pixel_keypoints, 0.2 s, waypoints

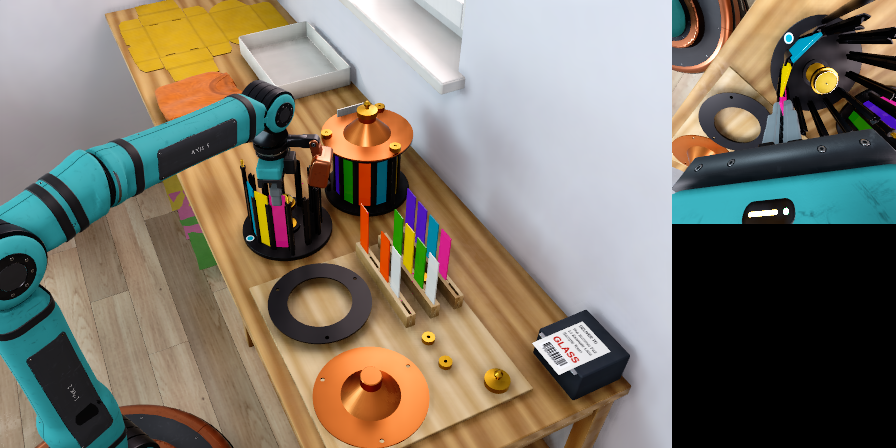R -123 -54 1400, 3 73 68, 8 -68 73, 2. Camera 1072, -3 -73 -68

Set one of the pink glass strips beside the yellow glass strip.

R435394503440466504441459501
